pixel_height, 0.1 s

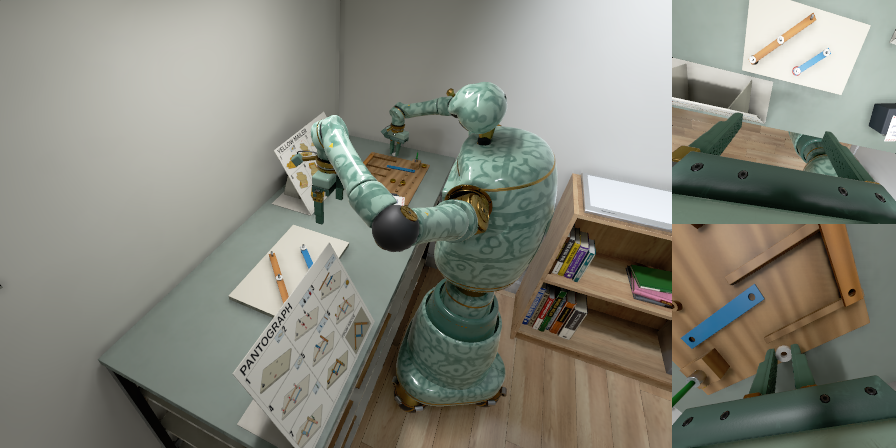R 300 888 1674, 0 100 1, -77 0 64, 20. L -12 592 807, 0 100 0, 43 0 90, 110. Base. Camera 937, 0 63 78, 100 -1 0

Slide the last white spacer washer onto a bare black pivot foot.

R392145099499495500480 L329206345 B500500500
